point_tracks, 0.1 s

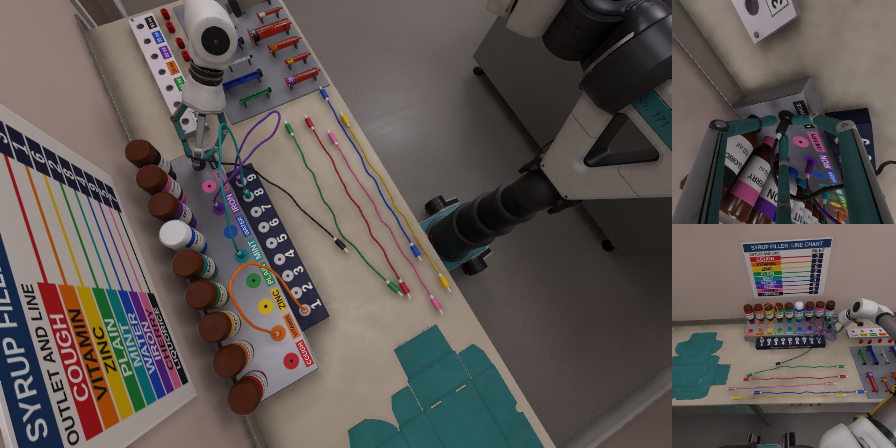R -331 -158 749, -39 63 68, 88 48 6, 27, tips 0 -19 200, 17 10 199, -18 10 200. Base. Camera 784, 7 -26 -96
0: (201.3, 113.7, 0.668)
1: (187.6, 152.2, 0.748)
2: (205.4, 161.8, 0.751)
3: (0.000, -0.019, 0.200)
4: (0.017, 0.010, 0.199)
5: (-0.018, 0.010, 0.200)
base: (0.000, 0.000, 0.000)

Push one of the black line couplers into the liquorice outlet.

0: (197.7, 112.8, 0.657)
1: (183.4, 153.1, 0.734)
2: (202.9, 160.6, 0.743)
3: (0.000, -0.018, 0.199)
5: (-0.017, 0.009, 0.200)
